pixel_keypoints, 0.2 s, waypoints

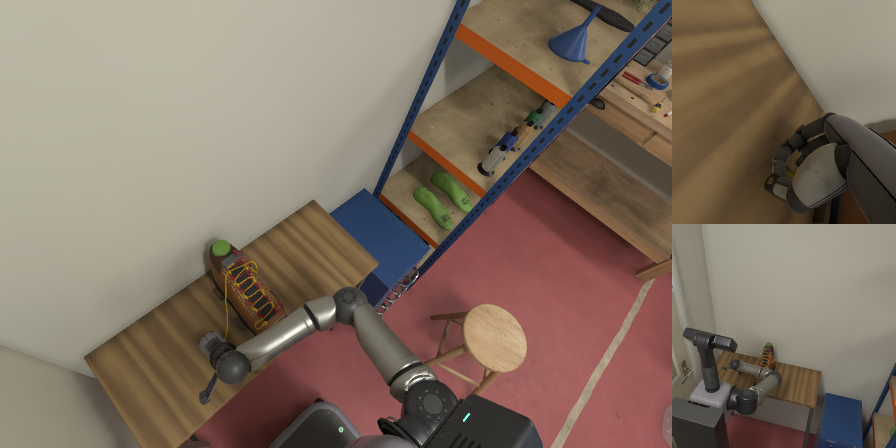R -326 341 948, -13 48 87, -71 -66 26, 0, tips 15 32 90, 16 43 91, 5 38 54, -8 35 49. Base. Camera 1043, 17 -51 -84

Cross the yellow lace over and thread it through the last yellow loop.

R378670524386691518379680520t501504498i500496498m500500500r500500500 B500500500
